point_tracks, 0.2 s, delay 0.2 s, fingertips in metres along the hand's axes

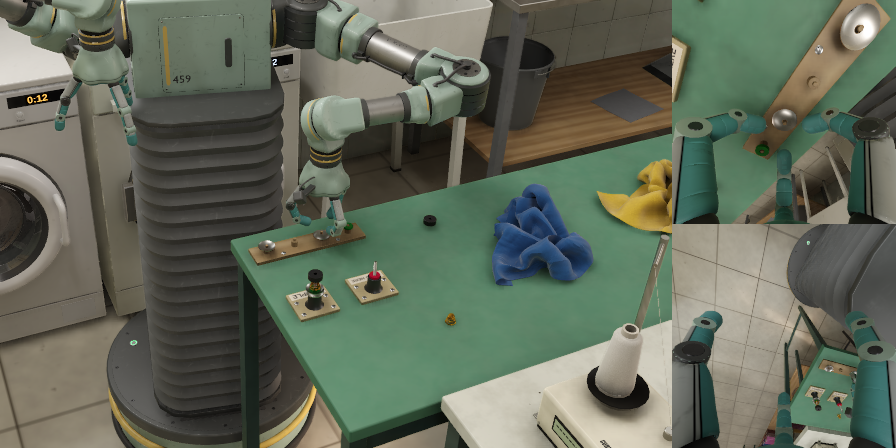R -415 -188 1695, -4 81 59, 97 -10 21, 142, tips 0 -82 147, 71 41 147, -71 41 147. L -26 2 1832, -4 81 59, -100 -4 -2, 44, tips 0 30 133, 26 -15 132, -26 -15 133. Camera 1118, 4 -81 -59
0: (98.6, 58.8, 1.624)
1: (59.4, 122.7, 1.678)
2: (151.0, 115.8, 1.712)
3 thumb: (0.000, -0.082, 0.147)
4 index: (0.071, 0.041, 0.147)
5 middle: (-0.071, 0.041, 0.147)
10: (324.0, 172.6, 1.762)
11: (305.5, 223.5, 1.832)
12: (338.2, 224.8, 1.833)
13 thumb: (0.000, 0.030, 0.133)
14 index: (0.026, -0.015, 0.132)
15 middle: (-0.026, -0.015, 0.133)

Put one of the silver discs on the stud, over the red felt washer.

0: (98.6, 58.8, 1.625)
1: (59.3, 122.6, 1.678)
2: (151.0, 115.8, 1.712)
10: (324.1, 175.8, 1.766)
11: (305.6, 226.5, 1.836)
12: (338.4, 227.8, 1.837)
14 index: (0.026, -0.015, 0.133)
15 middle: (-0.025, -0.015, 0.133)
